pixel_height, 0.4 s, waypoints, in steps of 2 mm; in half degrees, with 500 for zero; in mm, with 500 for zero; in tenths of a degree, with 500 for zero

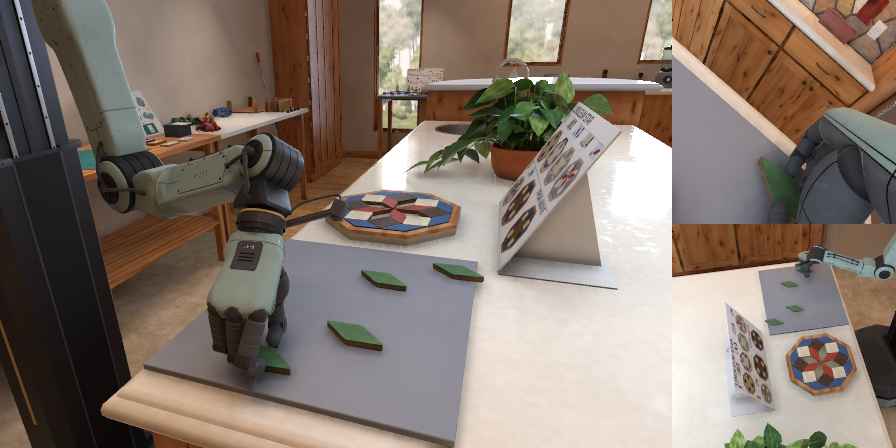R -102 369 473, 0 100 0, -23 0 -97, 19, tips 22 29 129, 23 81 131, 8 52 89, -13 48 79. Base. Camera 1297, -1 36 93, 100 3 0

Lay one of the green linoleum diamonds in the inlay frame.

R263351470500500500485t500505499i501495498m500500494r500500494 B500500500
